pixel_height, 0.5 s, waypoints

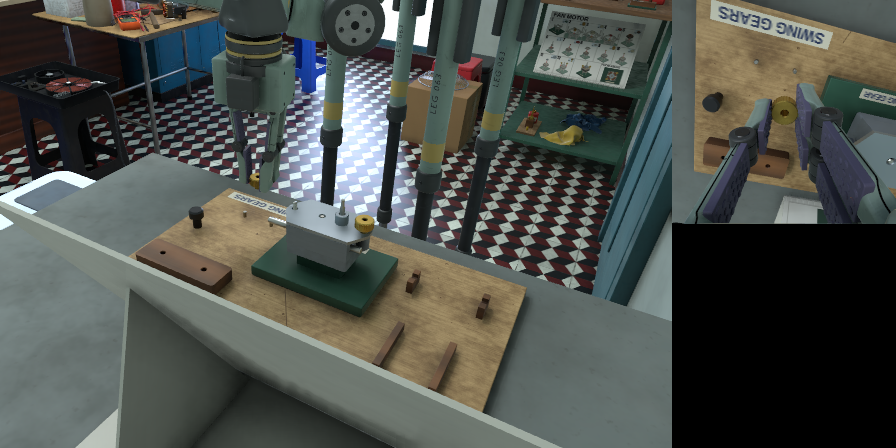R -85 332 620, -1 100 0, 97 1 -25, 19. Camera 437, 3 55 83, 100 -5 0

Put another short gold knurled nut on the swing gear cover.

R288172134500426500481
